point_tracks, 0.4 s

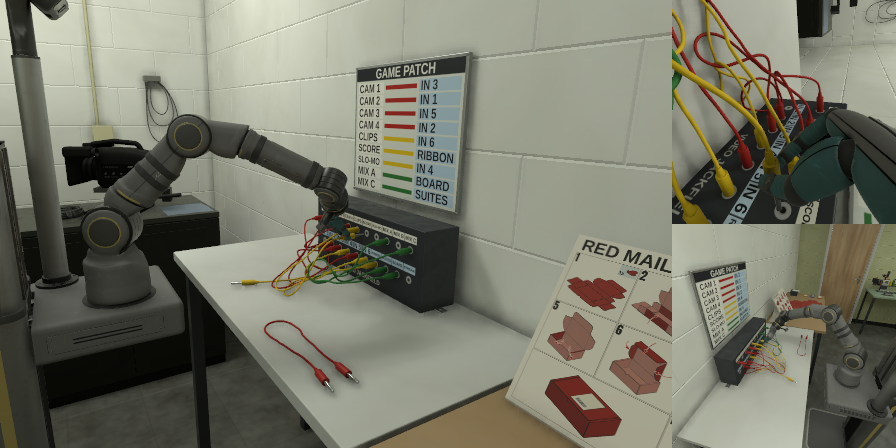R 25 30 1197, 54 69 49, -52 -19 83, 4, tips 15 27 105, 13 49 106, 5 38 52. Base. Camera 459, 1 -97 -24
0: (319.2, 201.9, 1.137)
1: (347.0, 235.2, 1.187)
2: (342.1, 233.3, 1.207)
3: (0.015, 0.027, 0.105)
4: (0.013, 0.049, 0.106)
5: (0.005, 0.038, 0.052)
base: (0.000, 0.000, 0.000)

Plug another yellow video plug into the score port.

0: (325.2, 199.4, 1.138)
1: (349.4, 233.6, 1.194)
2: (344.6, 232.1, 1.210)
3: (0.016, 0.037, 0.101)
4: (0.015, 0.039, 0.103)
5: (0.005, 0.038, 0.053)
